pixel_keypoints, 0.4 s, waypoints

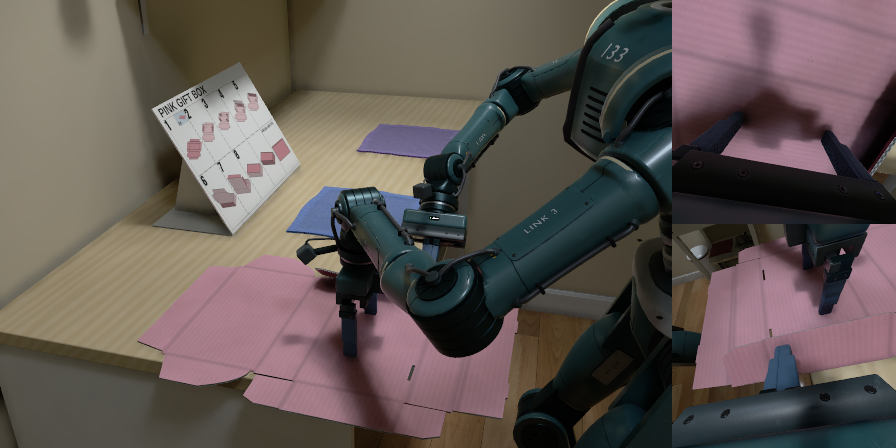R 154 98 1165, -20 93 -30, -95 -12 28, 0. L 40 165 1085, 2 90 44, 30 -42 85, 110. Base. Camera 1441, -2 -90 -44

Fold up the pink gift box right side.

R598492500595590499580587500 L523558502535622504513691500 B500500500
